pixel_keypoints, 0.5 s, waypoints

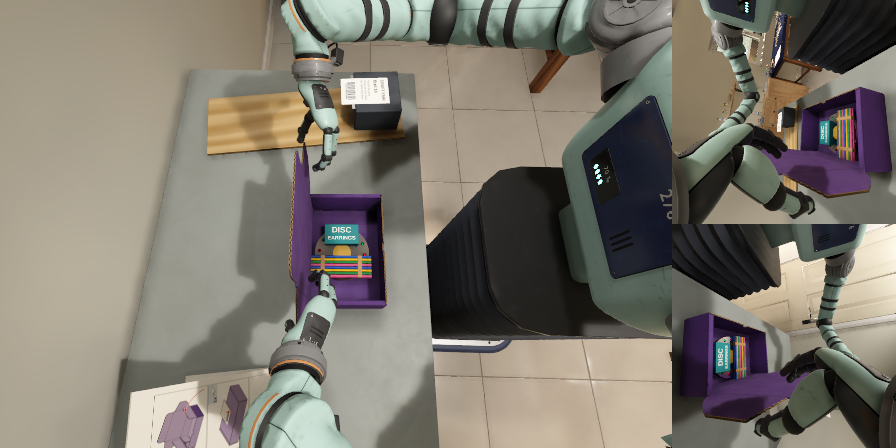R -44 -130 592, -38 62 69, 51 76 -40, 59, tips 12 4 105, 18 75 106, 3 76 105. L -48 119 503, -37 -6 93, -54 83 -16, 61, tips 13 -2 105, 18 -76 105, 4 -76 105. Base. Camera 1533, 0 -33 -94

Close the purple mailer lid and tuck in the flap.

R495334530465389536476432539t500507500i500496500m500497500 L490631577454639560472574558t500494500i500506500m500502500
